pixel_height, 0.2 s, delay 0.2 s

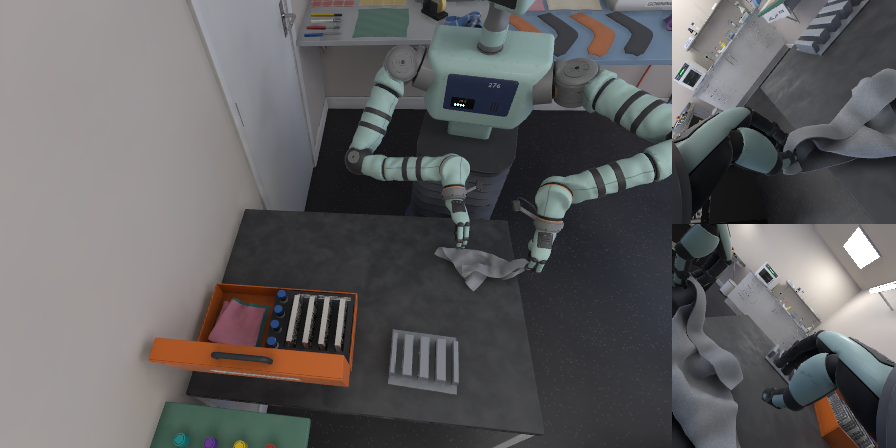R 266 907 586, -2 89 -45, -3 -46 -89, 30, tips 13 18 105, 18 61 105, 4 61 105. L 443 933 519, 0 100 0, 20 0 98, 0, tips 13 -36 103, 18 -47 105, 3 -46 105. Base. Camera 1010, -6 80 59, 100 8 0

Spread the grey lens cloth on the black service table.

R470255061485505500501t500500500i500500500m500499500 L528264077t501485493i498512495m501506497 B500500500
